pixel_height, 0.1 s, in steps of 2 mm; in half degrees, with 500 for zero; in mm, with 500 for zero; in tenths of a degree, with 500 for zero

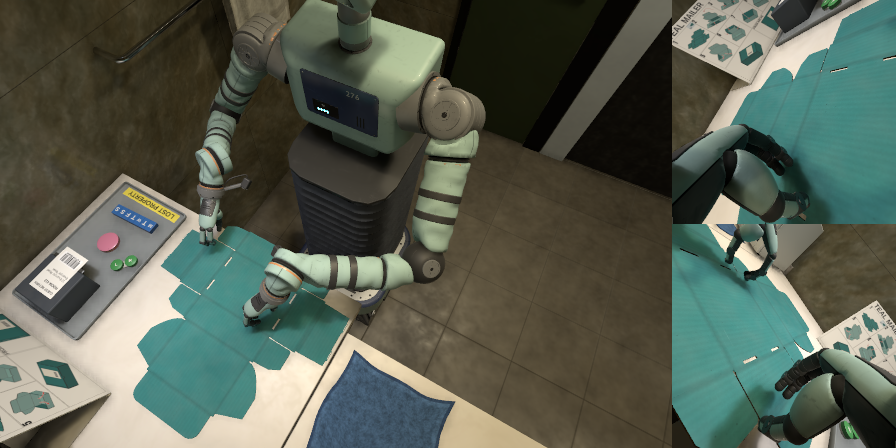R -339 898 477, -9 99 -9, -25 -11 -96, 30, tips 13 18 105, 17 61 105, 4 61 105. L -191 904 269, 7 100 2, 87 -7 49, 30, tips 13 -18 104, 18 -61 105, 3 -61 105. Base. Camera 1757, -2 87 49, 100 2 0

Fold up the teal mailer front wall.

R233234427484496500501t500500500i500499500m500500500 L250309422499508508500t500500500i500500500m500500500 B500500500
